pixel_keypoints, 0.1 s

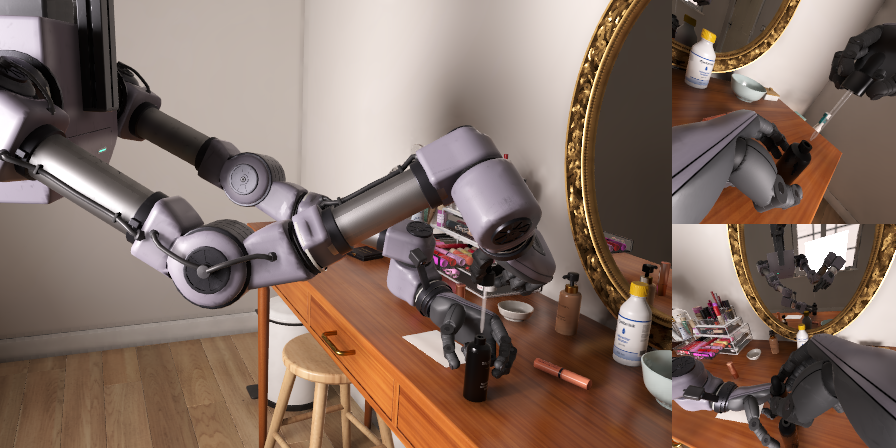R 210 70 837, -26 55 79, 93 -7 36, 17, tips 15 31 124, 22 63 125, 5 61 125, -12 43 56, -28 40 51. L 203 200 883, -15 61 -78, -99 -7 13, 45, tips 15 -16 124, 23 -77 125, 5 -76 126, -11 -40 66, -27 -37 59. Base. Camera 447, 4 -97 -24

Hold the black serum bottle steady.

R696513505644585507656583501t502515495i499491497m500496498r500499500l500500500 L636617501623703499655707502t500489500i499510500m500510500r500500500l500500500 B500500500
